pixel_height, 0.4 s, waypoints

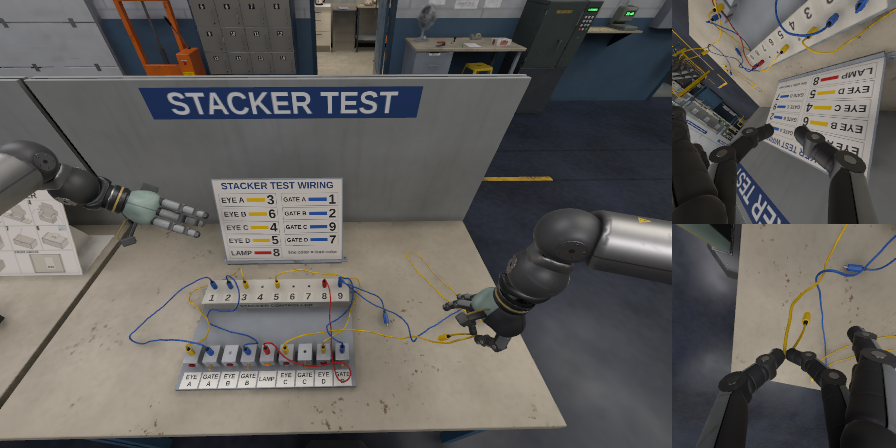R 311 577 231, -1 100 -1, -33 0 95, 0, tips 0 -8 146, 23 78 145, 0 9 147, -23 88 141. L -363 475 478, 72 65 22, -62 49 61, 23, tips 0 21 145, 23 -102 129, 0 -19 147, -23 -99 133. Base. Head 0 45. Camera 790, 0 71 70, 100 0 0

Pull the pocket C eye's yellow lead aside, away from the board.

R476333213t500524486i500500500m500466479r500500500 L194221314500500500501t500500500i500500500m500500500r500497497 B500500500
